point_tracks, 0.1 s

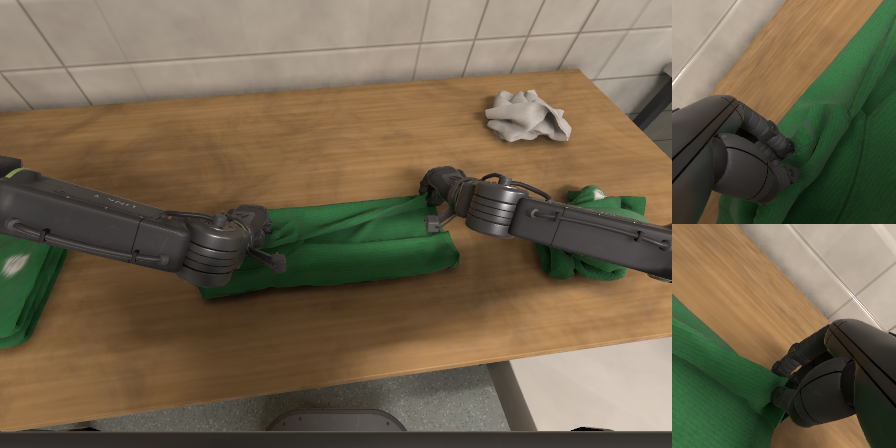R 186 -51 649, -4 33 94, -19 -93 32, 0, tips 12 41 101, 21 48 106, 3 49 106, -10 42 102, -23 43 92. L -134 29 589, -2 46 89, -8 88 -46, 0, tips 13 -39 102, 19 -49 106, 4 -48 105, -10 -41 102, -24 -43 92. Base. Head 0 55. Camera 1333, 0 -57 -82
0: (450.1, 168.3, 0.535)
1: (429.0, 202.1, 0.645)
2: (426.2, 193.1, 0.652)
3: (0.012, 0.041, 0.101)
4: (0.021, 0.048, 0.106)
5: (0.003, 0.049, 0.106)
6: (-0.010, 0.042, 0.102)
7: (-0.023, 0.043, 0.092)
10: (246.3, 205.0, 0.483)
11: (260.3, 243.8, 0.585)
12: (262.4, 233.8, 0.594)
13: (0.013, -0.039, 0.102)
14: (0.019, -0.049, 0.106)
15: (0.004, -0.048, 0.105)
16: (-0.010, -0.041, 0.102)
17: (-0.024, -0.043, 0.092)
base: (0.000, 0.000, 0.000)
head: (-0.001, 0.960)

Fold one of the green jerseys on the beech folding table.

0: (448.5, 162.9, 0.539)
1: (429.4, 201.6, 0.645)
2: (426.2, 192.9, 0.653)
3: (0.017, 0.062, 0.089)
4: (0.016, 0.031, 0.098)
5: (0.004, 0.038, 0.101)
10: (245.8, 201.0, 0.487)
11: (259.9, 243.2, 0.585)
12: (262.4, 233.6, 0.596)
13: (0.017, -0.063, 0.089)
14: (0.016, -0.029, 0.097)
15: (0.004, -0.039, 0.102)
17: (-0.023, -0.043, 0.092)
